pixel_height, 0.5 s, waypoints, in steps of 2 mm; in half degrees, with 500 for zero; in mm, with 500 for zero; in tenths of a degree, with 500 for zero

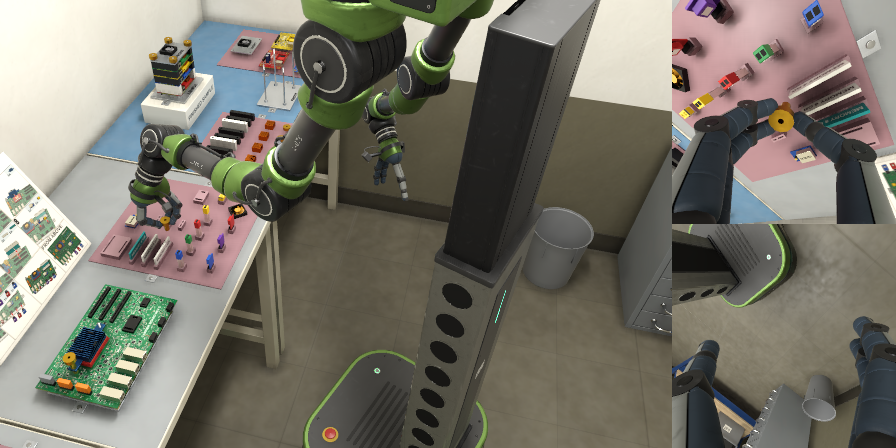R 191 1200 1394, 11 95 -30, -43 31 85, 126, tips 0 -75 146, 12 74 147, -12 74 147. L -395 1053 1088, 9 99 15, -79 16 -59, 13, tips 0 15 144, 12 -15 146, -12 -14 146. Base. Camera 2000, 1 70 72, 100 -2 0

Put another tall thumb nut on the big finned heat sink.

R391186400i500500500m500500500 L148227489524374506487t500477488i500519491m500519492 B500500500
